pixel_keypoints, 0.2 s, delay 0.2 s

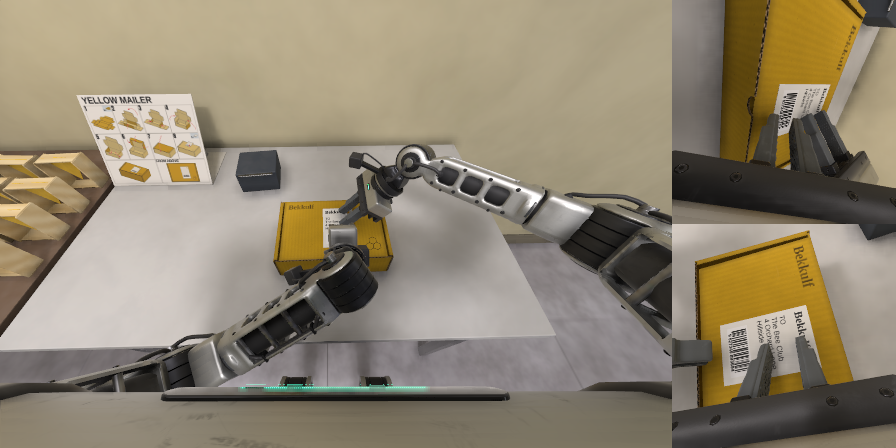R 22 -21 561, -62 47 63, -4 -82 57, 28. L 10 44 499, -3 -14 99, -2 -99 -14, 14. Base. Head 0 54. Camera 539, 0 -58 -81

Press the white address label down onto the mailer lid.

R546444463509502463507474473 L470550432475513448476538449 B500500500
